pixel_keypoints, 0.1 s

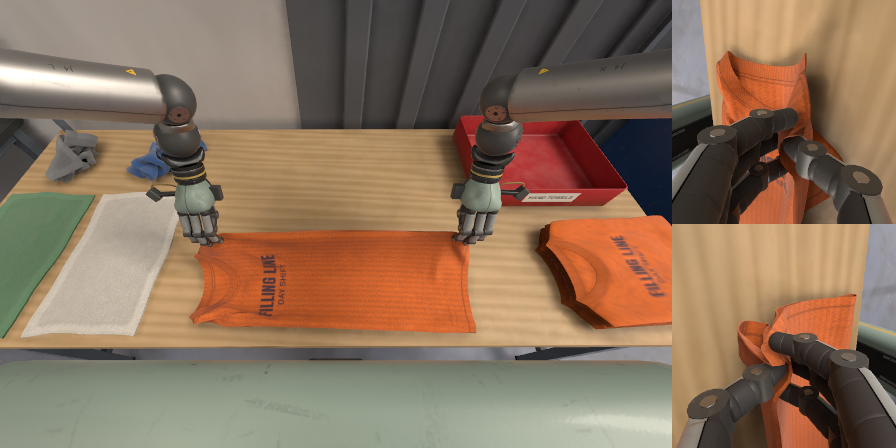R 303 28 640, 0 83 55, 1 55 -83, 0, tips 0 -7 145, 23 -2 144, 0 11 148, -23 0 144. L -294 31 637, 0 84 55, 0 -55 84, 0, tips 0 8 145, 23 1 144, 0 -10 148, -23 -1 145. Base. Head 0 57. Camera 1480, 0 -54 -84

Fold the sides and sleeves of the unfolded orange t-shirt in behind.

R641447506626513501628518510t500515492i500498499m500487495r500497498 L359449506376516501373520510t500486493i500502499m500513495r500504498 B500500500
